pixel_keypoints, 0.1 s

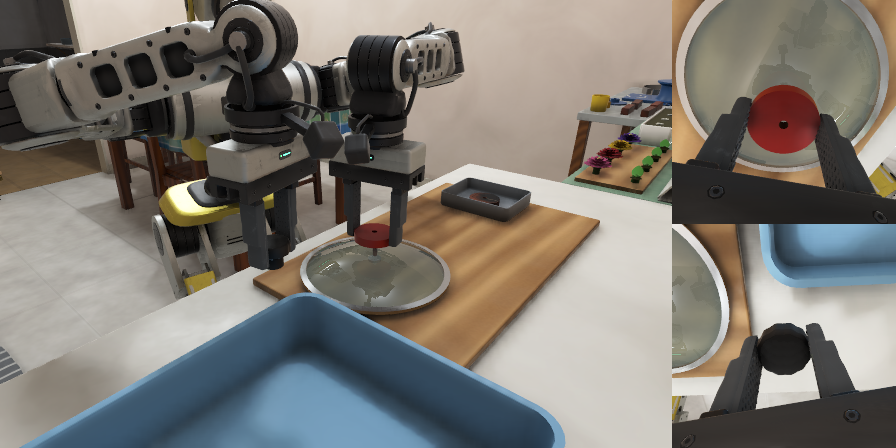R -68 25 493, 1 91 42, -53 36 -77, 36. L 51 8 609, 1 91 42, -85 -22 49, 51. Base. Camera 339, -1 -91 -42

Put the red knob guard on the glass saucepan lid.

R428369500442529473430540529 L541379502518503498559519506 B500500500
